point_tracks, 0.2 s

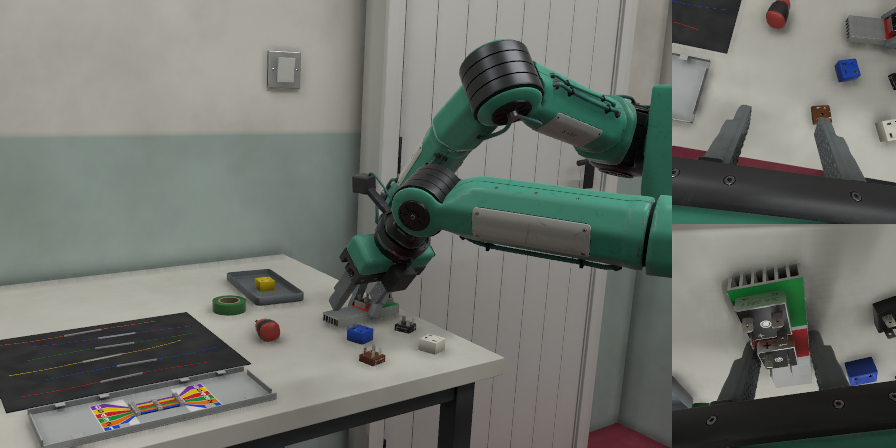R 52 153 1309, -38 92 -11, 66 18 -73, 44. L 31 103 1003, -39 63 67, 83 -8 55, 60. Camera 427, 3 -98 -20
0: (387.4, 245.9, 1.322)
1: (351.7, 301.9, 1.332)
2: (375.5, 311.0, 1.285)
10: (394.6, 243.9, 0.922)
11: (379.4, 292.2, 1.025)
12: (333.3, 300.1, 0.981)

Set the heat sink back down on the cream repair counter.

0: (387.9, 246.6, 1.323)
1: (353.9, 303.2, 1.330)
2: (373.8, 310.9, 1.290)
10: (394.4, 243.9, 0.922)
11: (379.3, 292.2, 1.025)
12: (333.2, 300.1, 0.981)
